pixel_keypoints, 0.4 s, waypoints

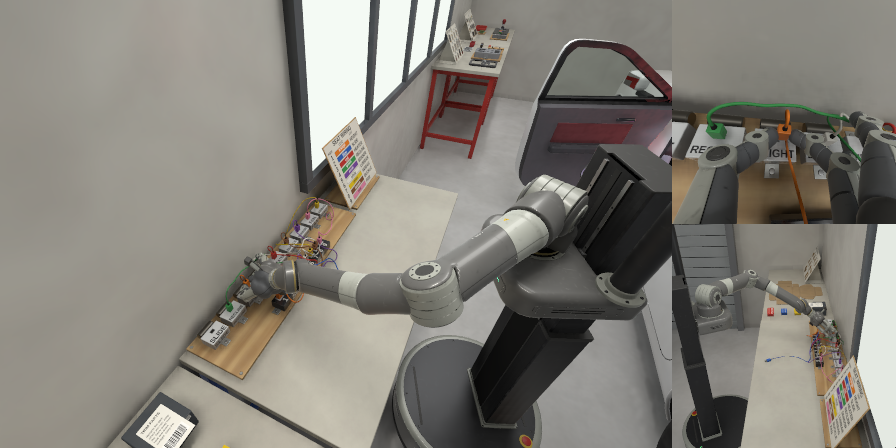R -286 196 1109, -65 20 74, 45 -68 58, 13, tips 0 -20 176, 30 94 177, 0 17 178, -30 94 176. Base. Camera 951, -1 -76 -65

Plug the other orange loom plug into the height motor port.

R430584495410592498413585492t500506498m500491497r500500501 B500500500
